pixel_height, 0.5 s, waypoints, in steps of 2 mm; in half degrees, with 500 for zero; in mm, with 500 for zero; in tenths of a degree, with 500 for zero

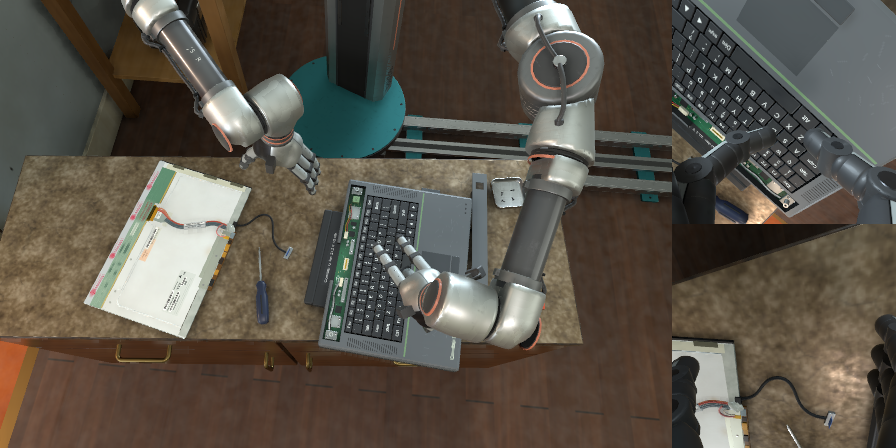R -121 845 453, -9 100 2, 97 9 -21, 126, tips 0 -76 145, 23 74 147, 0 74 146, -23 74 146. L 129 816 188, -10 95 28, 40 30 -87, 20, tips 0 24 144, 23 -98 133, 0 -13 144, -23 -102 130. Base. Camera 1568, -1 93 37, 100 1 0

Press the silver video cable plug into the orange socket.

R279171361t500500500i500500500m500500500r500500500 L454297370511436511509t500500501i500495496m500491503r500499499 B500500500
